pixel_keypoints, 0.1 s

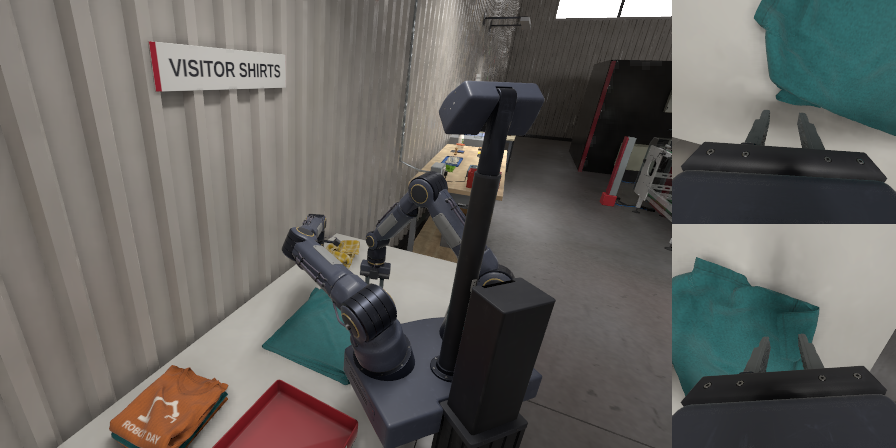R 148 261 1411, -3 92 39, 97 12 -22, 40. L -87 200 1518, -3 92 39, -19 37 -91, 40. Base. Camera 889, 4 -92 -39

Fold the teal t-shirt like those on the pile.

R539560502529598502544602502 L479532501478576501479565501
